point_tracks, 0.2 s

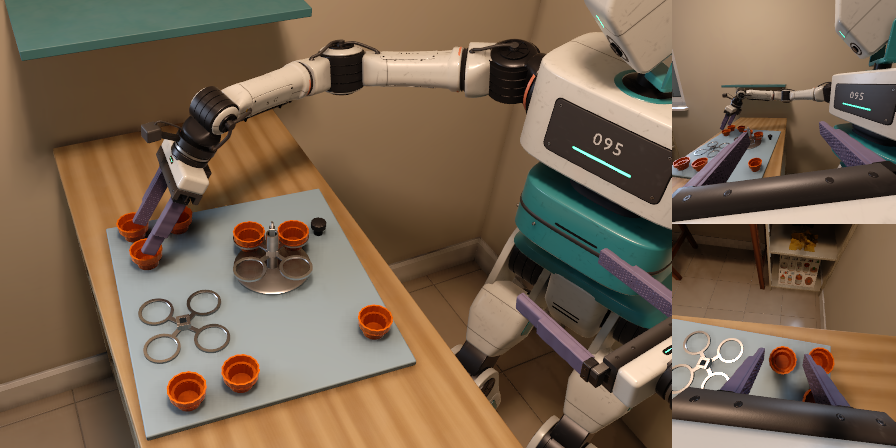R -330 15 1198, -53 76 39, -38 -62 69, 70. L 296 75 880, -49 -54 68, 87 -39 31, 128. Camera 901, 5 -75 -66
0: (175.4, 177.6, 1.152)
1: (150.4, 248.3, 1.167)
2: (140.4, 215.5, 1.229)
10: (642.0, 343.8, 0.798)
11: (610.2, 258.0, 0.903)
12: (521.9, 306.7, 0.857)

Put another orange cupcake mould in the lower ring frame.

0: (174.2, 183.1, 1.159)
1: (149.3, 253.3, 1.174)
2: (138.3, 220.5, 1.235)
10: (642.4, 343.6, 0.798)
11: (610.5, 257.8, 0.903)
12: (522.3, 306.5, 0.857)
